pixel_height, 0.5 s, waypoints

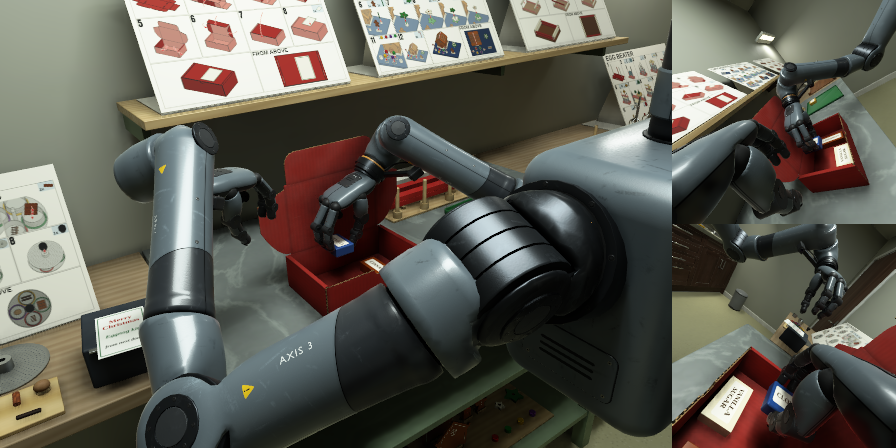R -16 455 892, -17 98 -11, -83 -20 -52, 37, tips 17 19 123, 26 73 124, 6 73 124, -14 43 56. L -151 353 770, 18 94 30, -50 35 -79, 45, tips 17 -16 124, 26 -78 125, 6 -78 125, -13 -40 67. Base. Camera 555, -2 42 91, 100 5 0

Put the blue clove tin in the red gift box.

R339272030500497501486t502520495i499490498m500491497r500500500 L255222203500500500501t500500500i500500500r500500499 B500500500
